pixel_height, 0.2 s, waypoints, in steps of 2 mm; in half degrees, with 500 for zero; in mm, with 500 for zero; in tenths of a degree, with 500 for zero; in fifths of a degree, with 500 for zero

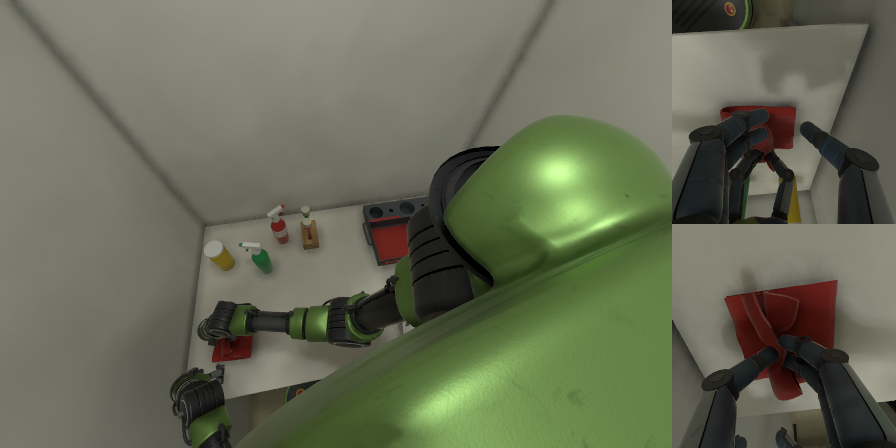R -370 920 133, 0 100 0, 99 0 11, 0, tips 0 -14 144, 12 2 146, -12 2 146. L -395 889 22, -11 95 31, -99 -10 -4, 34, tips 0 26 146, 12 -25 146, -12 -25 147. Base. Head -38 57. Camera 1781, 0 84 54, 100 0 0

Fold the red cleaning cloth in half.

R227335421t500531482i500476485m500476485 L208371446t500500500i500500500m500500500 B500500500
